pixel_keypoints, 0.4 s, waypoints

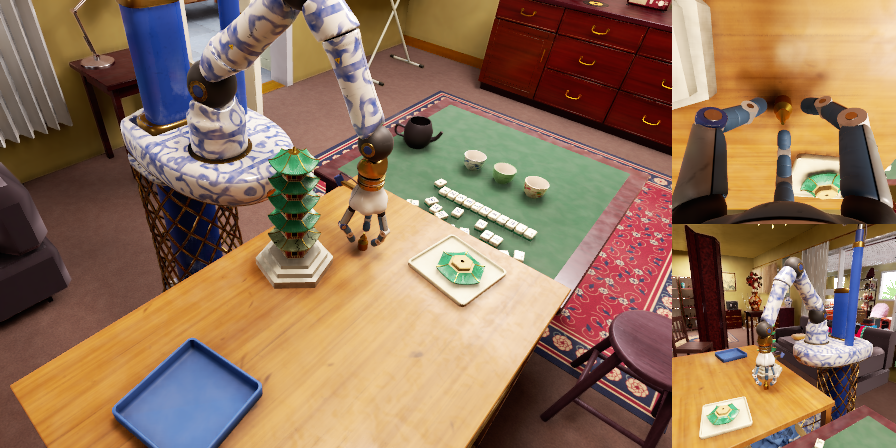R 69 26 1085, -5 76 64, 95 -16 27, 45, tips 0 -31 147, 26 15 147, -26 15 147. Base. Camera 757, 5 -76 -64

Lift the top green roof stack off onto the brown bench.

R535406439506478436553466451t500471500i526515500m475514500 B500500500
